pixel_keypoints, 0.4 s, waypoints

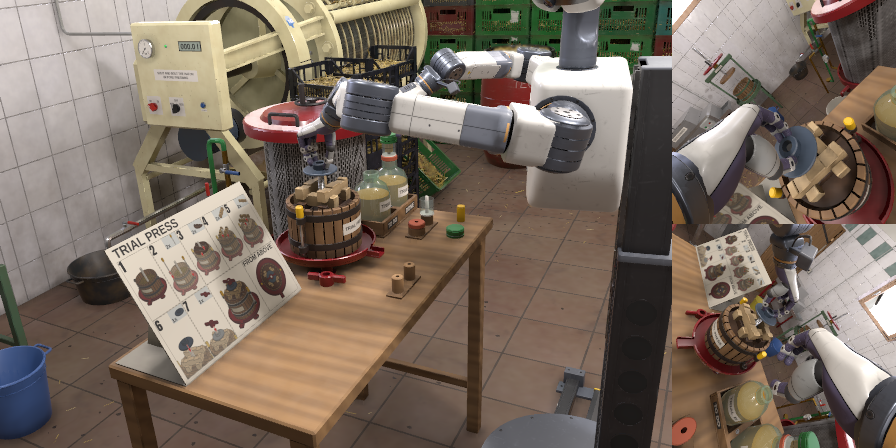R 146 -246 1735, -26 84 47, -93 -9 -35, 32, tips 15 23 125, 24 70 125, 7 70 125, -10 40 66, -22 39 59. L -43 -157 1657, -1 89 46, 72 33 -61, 29, tips 15 -24 124, 24 -68 125, 7 -67 125, -10 -43 56, -22 -41 51. Base. Camera 1530, -7 -92 -38

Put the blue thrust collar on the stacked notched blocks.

R567297500563363501544358499t500500500i500500500m500500500r500500500l501500499 L483358507488427510479421504t502485497i498508498m500506498r500501500l501500500 B500500500
